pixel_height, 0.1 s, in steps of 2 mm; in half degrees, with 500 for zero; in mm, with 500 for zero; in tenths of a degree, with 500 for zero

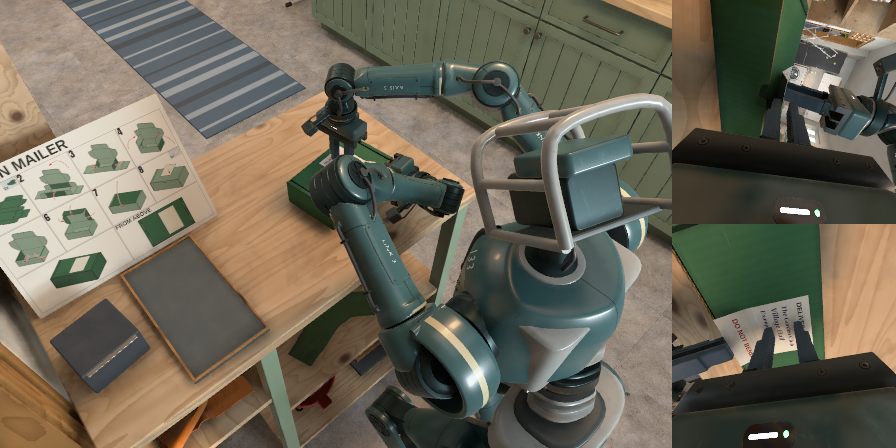R -2 829 881, 0 100 0, -76 0 64, 28. L 57 820 828, -73 26 63, -20 -97 17, 10. Base. Camera 1761, -1 77 63, 100 2 0

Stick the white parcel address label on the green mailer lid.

R341158464500500500501 L372174477497500496514 B500500500
